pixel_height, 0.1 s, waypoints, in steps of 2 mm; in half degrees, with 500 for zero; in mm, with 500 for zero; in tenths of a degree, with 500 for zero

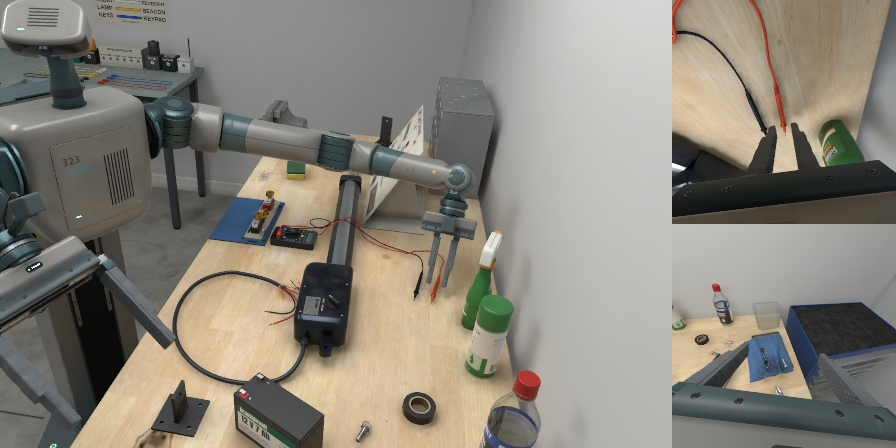R -220 468 427, 72 57 -39, -47 0 -88, 128. L 297 781 1053, -17 85 -50, 94 0 -33, 27. Base. Camera 1721, 3 51 86, 100 -6 0

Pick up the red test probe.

R119373626500500499500 L435282466499500501500 B500500500
